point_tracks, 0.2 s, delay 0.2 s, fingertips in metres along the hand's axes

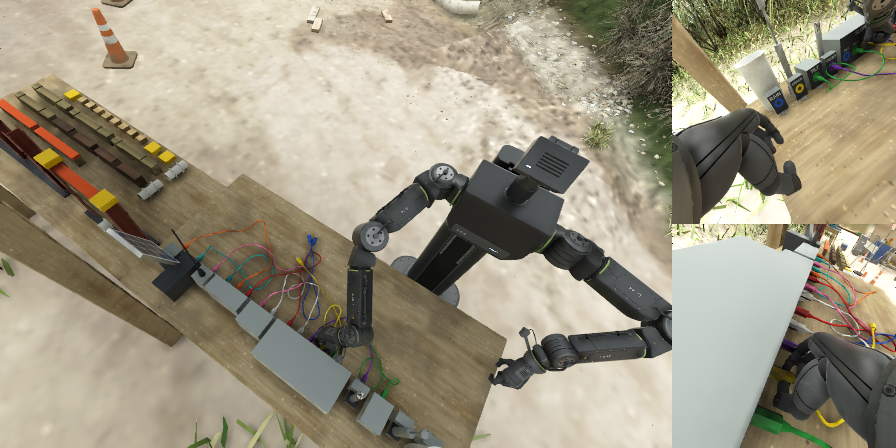R -48 424 1085, -19 78 59, -77 -49 40, 4, tips 11 27 90, 15 50 92, 6 38 53, -8 36 47, -18 35 43. L 487 454 993, -29 33 90, 67 -60 44, 16, tips 14 -20 90, 14 -59 92, 5 -36 62, -8 -34 55, -18 -33 50. Base. Camera 1182, 9 -52 -85
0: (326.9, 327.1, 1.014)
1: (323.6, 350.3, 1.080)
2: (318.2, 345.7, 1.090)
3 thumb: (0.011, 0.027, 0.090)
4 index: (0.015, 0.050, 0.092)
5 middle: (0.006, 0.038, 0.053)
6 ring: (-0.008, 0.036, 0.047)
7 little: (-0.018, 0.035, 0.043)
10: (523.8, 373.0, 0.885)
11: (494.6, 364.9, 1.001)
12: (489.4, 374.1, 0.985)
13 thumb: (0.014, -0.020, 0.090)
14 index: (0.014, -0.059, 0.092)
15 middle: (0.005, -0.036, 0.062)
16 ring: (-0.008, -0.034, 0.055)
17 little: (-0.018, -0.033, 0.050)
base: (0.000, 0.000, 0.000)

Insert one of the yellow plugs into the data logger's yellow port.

0: (326.8, 327.2, 1.013)
1: (324.3, 351.1, 1.078)
2: (317.2, 345.1, 1.090)
3 thumb: (0.011, 0.021, 0.090)
4 index: (0.014, 0.057, 0.091)
5 middle: (0.006, 0.038, 0.054)
6 ring: (-0.008, 0.035, 0.048)
7 little: (-0.018, 0.035, 0.044)
10: (479.6, 358.8, 0.917)
11: (455.9, 351.8, 1.032)
12: (449.9, 360.2, 1.017)
13 thumb: (0.014, -0.019, 0.090)
